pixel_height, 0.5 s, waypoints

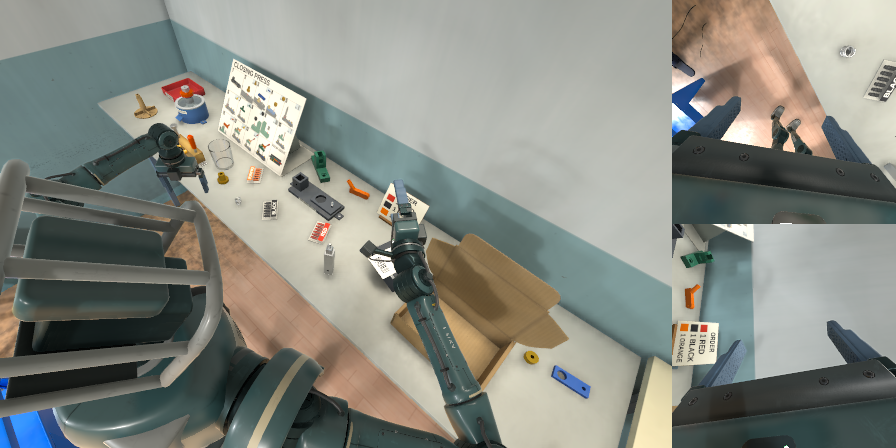R 163 520 492, -4 -5 100, -13 -99 -5, 110. L -475 750 748, 0 100 0, 100 0 5, 110. Base. Camera 931, 3 78 63, 100 -4 0

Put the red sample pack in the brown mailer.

R382226302441540613500 L187188181
